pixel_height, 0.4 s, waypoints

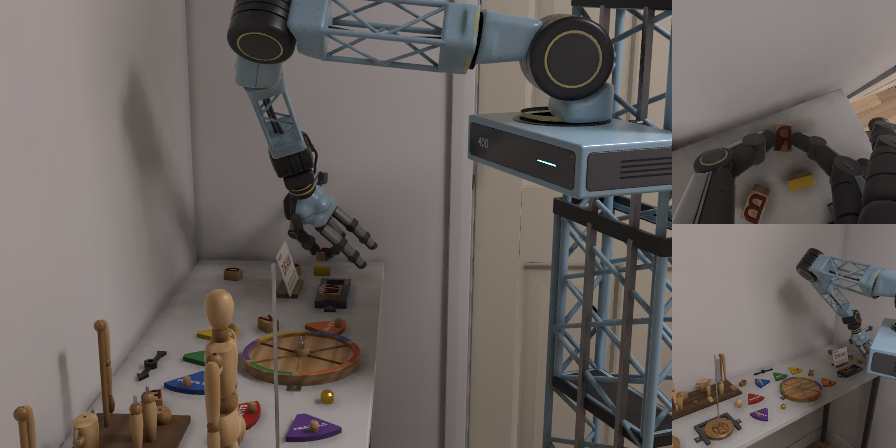R -35 600 2137, 23 87 44, 88 1 -47, 19, tips 0 -23 175, 30 113 167, 0 20 177, -30 112 167. Camera 647, 0 25 97, 100 1 0

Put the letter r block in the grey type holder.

R327237076500482500485t500507497i500487508m500490497r500487508
